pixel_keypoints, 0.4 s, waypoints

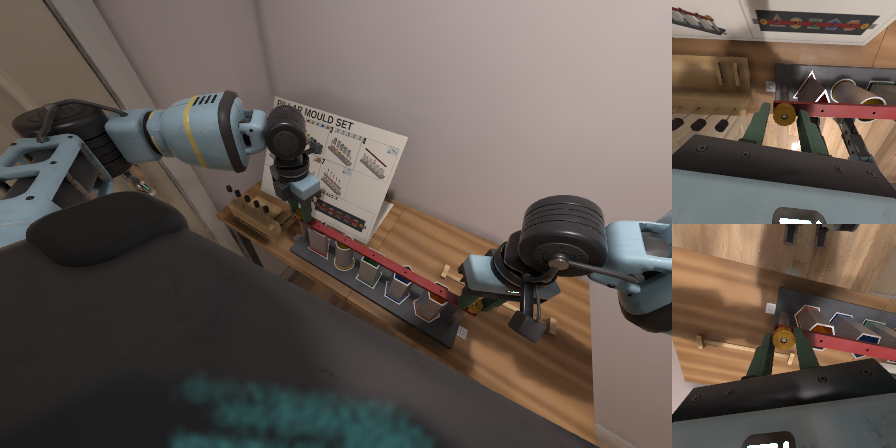R 255 145 421, 0 64 77, -99 -11 9, 28. L -87 -29 564, 0 63 77, 72 54 -44, 38. Base. Head 28 51. Camera 551, 0 -63 -77

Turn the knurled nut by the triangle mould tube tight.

R675570500644629482628604518 L457422500476479527453482474 B500500500 E499500
